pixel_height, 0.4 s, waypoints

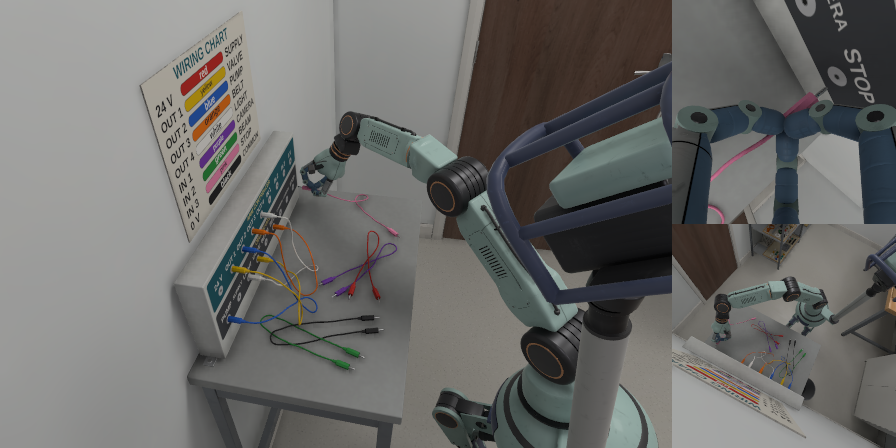R -84 755 1063, -52 85 10, -24 -26 94, 2, tips 0 -8 133, 8 5 128, -7 7 134. Base. Camera 829, -1 64 77, 100 2 0

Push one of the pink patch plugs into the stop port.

R310188074501501501498t500507495i498499499m508493494 B500500500
